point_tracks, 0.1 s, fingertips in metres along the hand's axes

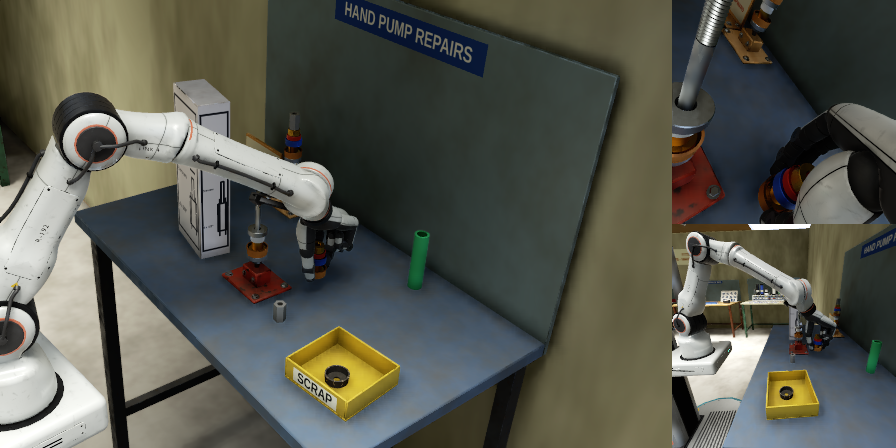R -44 91 1653, -7 86 50, 34 -45 82, 38, tips 21 36 176, 34 95 178, 9 96 178, -14 61 80, -31 59 72. Camera 981, 7 -86 -50
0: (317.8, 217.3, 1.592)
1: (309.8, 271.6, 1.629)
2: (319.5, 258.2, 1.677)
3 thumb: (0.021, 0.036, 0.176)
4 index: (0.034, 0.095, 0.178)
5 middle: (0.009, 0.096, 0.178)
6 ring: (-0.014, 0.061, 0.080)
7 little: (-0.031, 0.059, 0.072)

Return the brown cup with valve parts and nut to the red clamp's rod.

0: (314.9, 208.5, 1.583)
1: (308.0, 261.5, 1.626)
2: (315.3, 251.7, 1.662)
3 thumb: (0.022, 0.050, 0.173)
4 index: (0.033, 0.087, 0.176)
5 middle: (0.009, 0.090, 0.176)
6 ring: (-0.014, 0.062, 0.079)
7 little: (-0.030, 0.059, 0.073)
